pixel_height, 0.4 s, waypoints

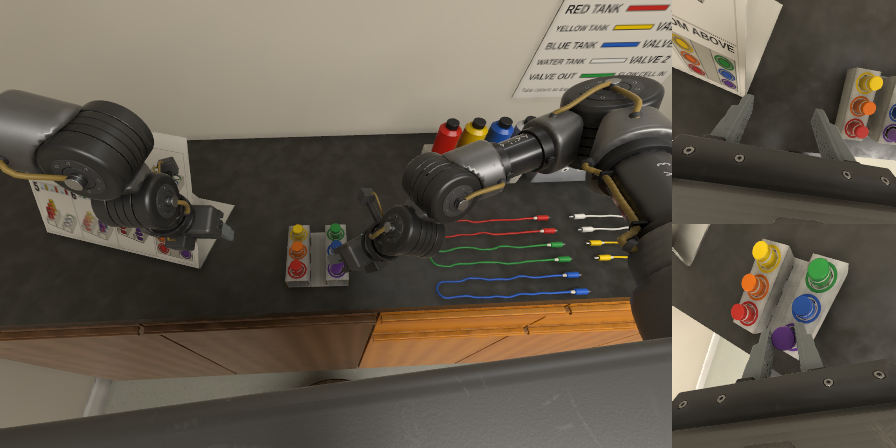R 9 550 292, -50 83 26, 74 26 62, 26. L -248 496 309, 1 94 34, 100 0 -3, 70. Base. Head -7 56. Camera 642, 0 83 56, 100 0 0

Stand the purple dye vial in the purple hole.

R339256085510500487488 L208233147 B500500500
